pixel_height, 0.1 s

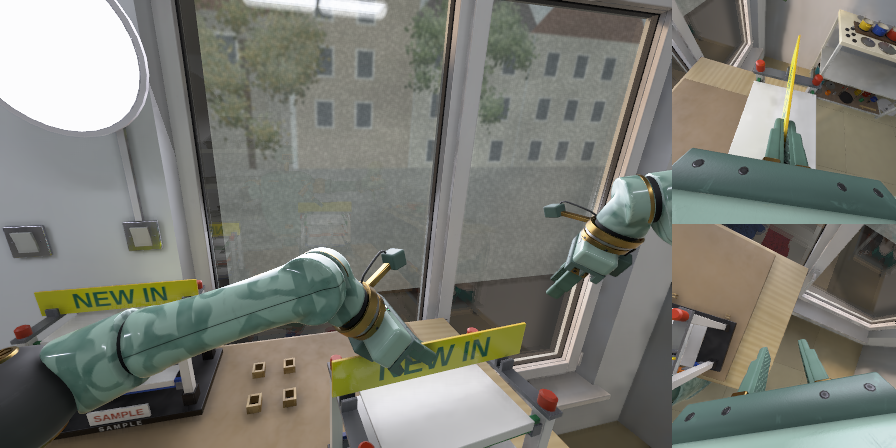R 451 250 453, -7 91 42, 70 -25 67, 40. L 130 280 306, 74 65 19, 25 0 -97, 3. Base. Head -10 15. Camera 607, 0 26 97, 100 0 0

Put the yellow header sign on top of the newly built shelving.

R557284358 L422353323500499500497 B500500500 E499500
